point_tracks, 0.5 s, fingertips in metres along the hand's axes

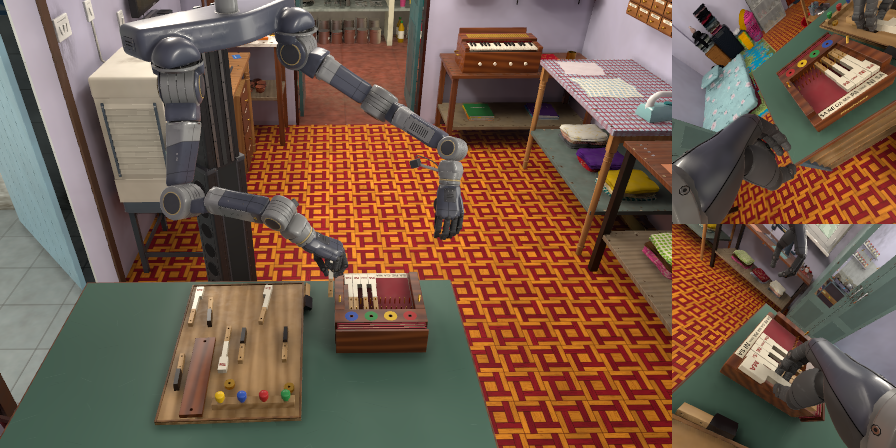R -14 127 1449, 7 82 56, 100 -8 0, 7, tips 15 36 124, 24 59 125, 6 58 126, -10 42 56, -22 42 51. L 294 19 1565, -7 75 66, 3 -66 75, 20, tips 15 -29 124, 21 -64 125, 4 -64 126, -12 -65 122, -28 -67 109. Base. Camera 1890, 0 -83 -56
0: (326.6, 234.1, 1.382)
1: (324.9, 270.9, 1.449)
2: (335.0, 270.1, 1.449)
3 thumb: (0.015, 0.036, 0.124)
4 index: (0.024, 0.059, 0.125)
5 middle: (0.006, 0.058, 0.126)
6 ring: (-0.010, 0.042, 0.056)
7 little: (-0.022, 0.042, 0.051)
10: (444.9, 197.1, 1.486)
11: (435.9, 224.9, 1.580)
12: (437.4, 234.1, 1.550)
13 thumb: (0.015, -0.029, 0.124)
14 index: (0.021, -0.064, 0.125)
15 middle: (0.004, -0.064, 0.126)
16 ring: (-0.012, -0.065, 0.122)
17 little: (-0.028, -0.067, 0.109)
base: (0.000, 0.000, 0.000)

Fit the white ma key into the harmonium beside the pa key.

0: (370.2, 231.4, 1.378)
1: (368.1, 268.2, 1.446)
2: (375.6, 267.7, 1.445)
3 thumb: (0.016, 0.048, 0.120)
4 index: (0.023, 0.053, 0.123)
5 middle: (0.006, 0.051, 0.123)
6 ring: (-0.011, 0.043, 0.056)
10: (445.0, 197.1, 1.487)
11: (435.9, 224.9, 1.581)
12: (437.4, 234.1, 1.551)
13 thumb: (0.015, -0.030, 0.125)
15 middle: (0.004, -0.065, 0.125)
